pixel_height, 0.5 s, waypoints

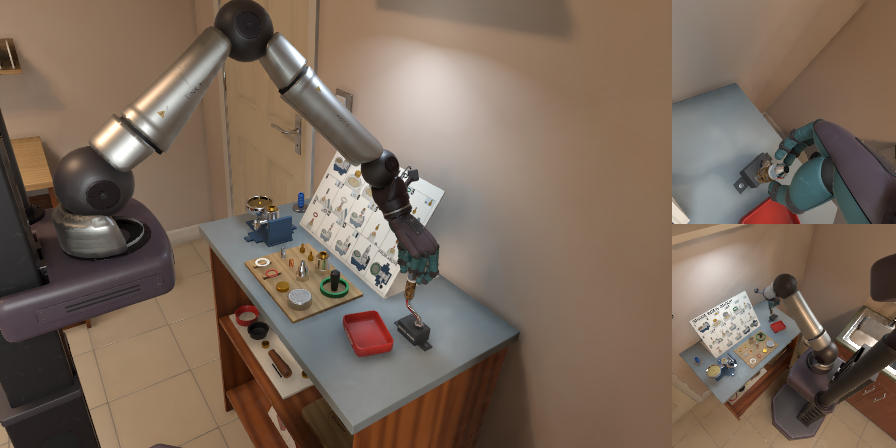R 195 557 790, -5 100 5, 79 7 -61, 27, tips 15 26 124, 24 68 125, 7 68 125, -10 41 66, -21 39 59. Base. Camera 713, 3 49 87, 100 -6 0

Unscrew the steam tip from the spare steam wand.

R412271156498642500501t500500500i500501500r500500500l500500500 B500500500
